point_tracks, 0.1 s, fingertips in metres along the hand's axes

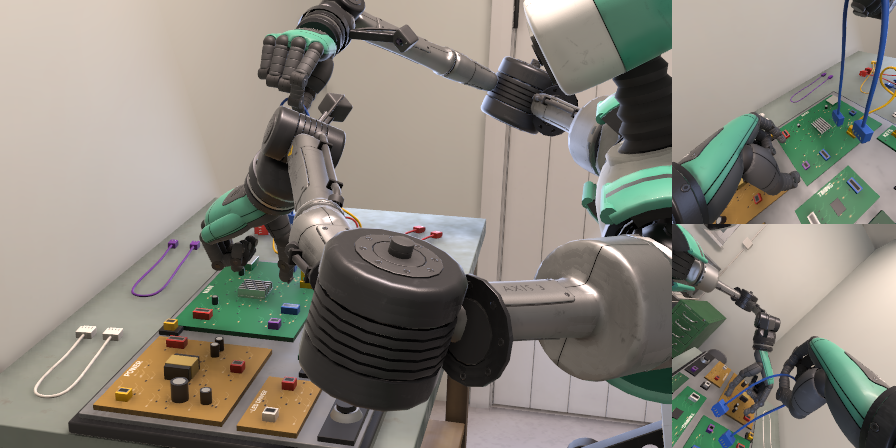R -49 -121 1130, -26 93 -26, -12 -30 -95, 0, tips 17 42 107, 19 51 108, 7 45 63, -10 43 56, -22 42 51. L -86 48 1106, 16 77 61, 89 16 -43, 32, tips 15 -14 124, 16 -79 125, 7 -43 74, -10 -40 66, -21 -39 59. Base. Camera 514, 0 -95 -32
0: (320.0, 25.8, 1.162)
1: (293.4, 120.8, 1.139)
2: (290.7, 113.8, 1.121)
3 thumb: (0.017, 0.042, 0.107)
4 index: (0.019, 0.051, 0.108)
5 middle: (0.007, 0.045, 0.063)
6 ring: (-0.010, 0.043, 0.056)
7 little: (-0.022, 0.042, 0.051)
10: (234.8, 180.1, 1.033)
11: (278.5, 269.7, 1.095)
12: (239.1, 261.6, 1.117)
13 thumb: (0.015, -0.014, 0.124)
14 index: (0.016, -0.079, 0.125)
15 middle: (0.007, -0.043, 0.074)
16 ring: (-0.010, -0.040, 0.066)
17 little: (-0.021, -0.039, 0.059)
base: (0.000, 0.000, 0.000)

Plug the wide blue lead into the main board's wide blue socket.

0: (320.4, 56.6, 1.155)
1: (292.5, 150.6, 1.126)
2: (290.0, 143.1, 1.108)
3 thumb: (0.019, 0.051, 0.102)
4 index: (0.021, 0.042, 0.102)
10: (233.4, 179.6, 1.036)
11: (277.8, 269.2, 1.097)
12: (238.9, 260.9, 1.121)
15 middle: (0.007, -0.043, 0.075)
17 little: (-0.021, -0.039, 0.058)
